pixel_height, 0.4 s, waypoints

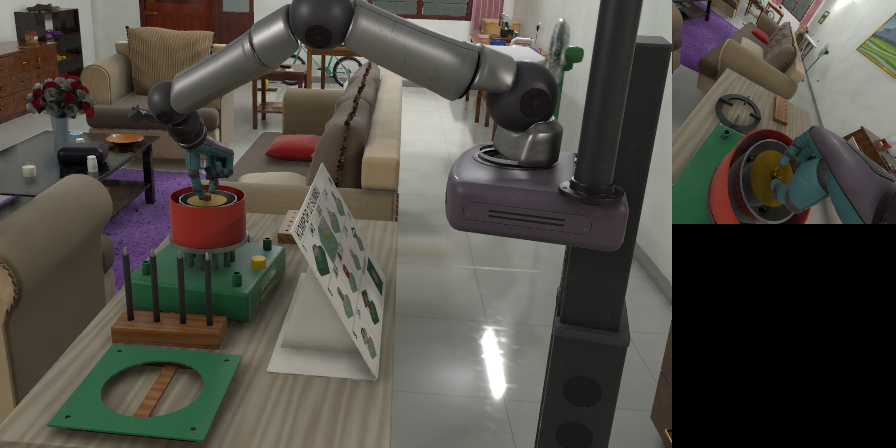R -248 440 1366, 3 100 4, 41 -5 91, 11, tips 16 28 123, 16 64 123, 7 44 71, -10 40 63, -21 40 56. Base. Camera 666, 1 35 94, 100 -3 0

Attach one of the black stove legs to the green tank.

R186206242497461502512t499493502i499509502m500500503r500500503l500500503 B500500500
